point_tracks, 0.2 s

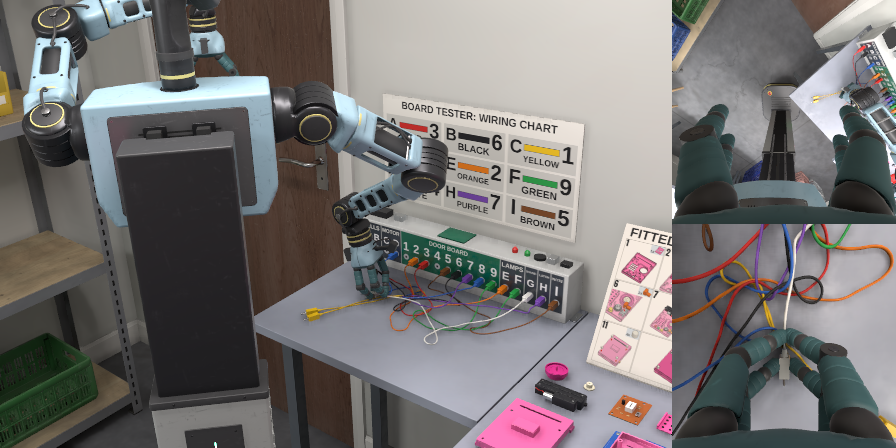R 103 166 1873, 31 91 27, -43 39 -81, 0, tips 18 -2 131, 19 6 132, -19 11 131, -19 -10 131. L -283 -303 1727, 5 91 40, 99 -9 8, 112, tips 19 66 131, 19 -66 131, -19 -66 131, -19 66 131. Base. Camera 936, -5 -91 -40
0: (362.3, 246.5, 1.840)
1: (378.6, 288.7, 1.881)
2: (375.4, 292.5, 1.865)
3: (0.018, -0.002, 0.131)
4: (0.019, 0.006, 0.132)
5: (-0.019, 0.011, 0.131)
6: (-0.019, -0.010, 0.131)
10: (203.5, 35.7, 1.679)
11: (239.1, 87.1, 1.732)
12: (180.6, 91.6, 1.722)
13: (0.019, 0.066, 0.131)
14: (0.019, -0.066, 0.131)
15: (-0.019, -0.066, 0.131)
16: (-0.019, 0.066, 0.131)
base: (0.000, 0.000, 0.000)

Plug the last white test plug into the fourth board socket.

3: (0.018, -0.017, 0.131)
4: (0.019, 0.013, 0.131)
5: (-0.019, -0.029, 0.100)
6: (-0.019, 0.030, 0.100)
